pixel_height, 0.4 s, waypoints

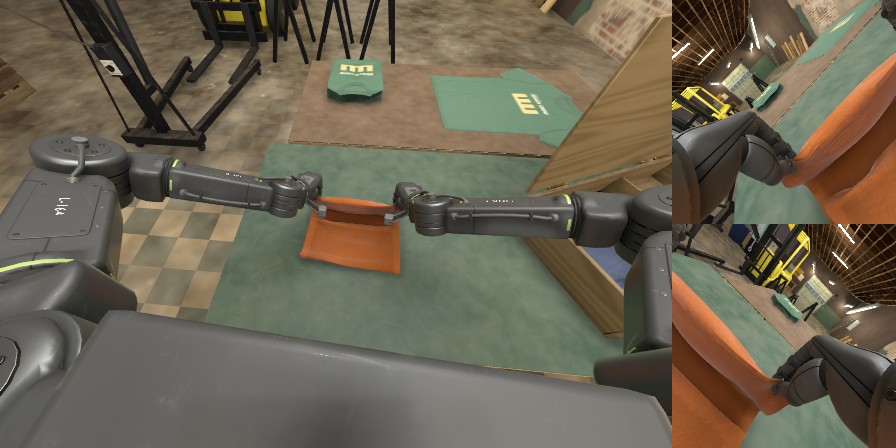R 176 517 393, -1 96 26, -3 -26 96, 0, tips 12 31 104, 18 42 105, 3 41 105, -11 38 102, -23 40 92. L -54 516 425, 8 97 25, -30 26 -92, 1, tips 12 -27 104, 18 -40 105, 3 -41 106, -11 -38 102, -23 -40 92. Base. Head 8 58. Camera 637, 0 85 53, 100 0 0

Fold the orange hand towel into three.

R395218109508500500500t508543469i497474485m501487492r500501500l500501500 L314208109508500497499t508455470i496525484m502517490r500500500l500500500 B500500500
